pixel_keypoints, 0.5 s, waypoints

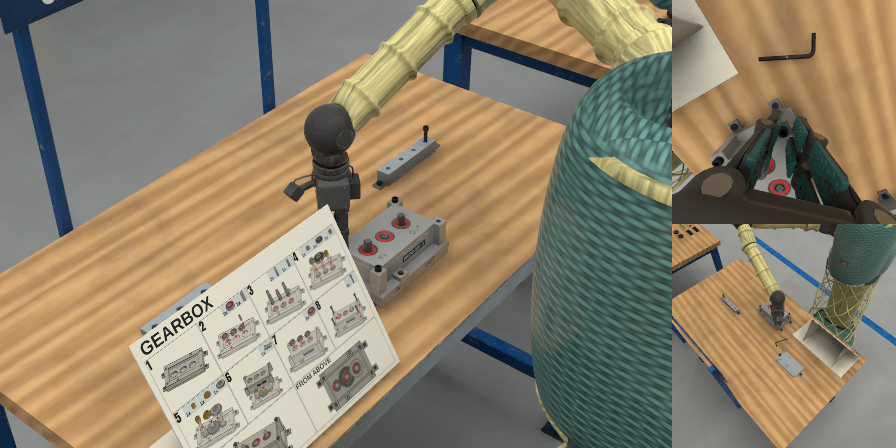R -5 27 1869, 2 80 60, -10 -60 80, 17. Base. Camera 1242, -2 -80 -60

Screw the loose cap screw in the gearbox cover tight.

R495440500498526504495516496 B500500500
